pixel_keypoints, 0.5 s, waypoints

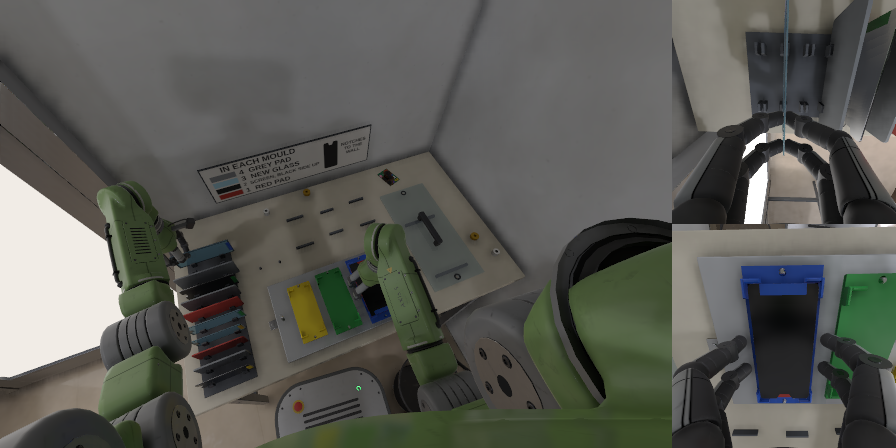R 102 168 825, 0 52 86, -93 32 -19, 82, tips 18 -49 147, 18 49 147, -18 49 147, -18 -48 147. L -436 88 822, 0 53 85, 36 79 -49, 0, tips 18 5 145, 18 -5 144, -18 -5 144, -18 5 144. Base. Head -15 58. Camera 824, 0 -53 -85

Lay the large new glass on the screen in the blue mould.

R515568424528542446501587464t500499500i500500500m500500500r500500500 L324481412347528417347519419t500474483i500536472m500536473r500463473 B500500500
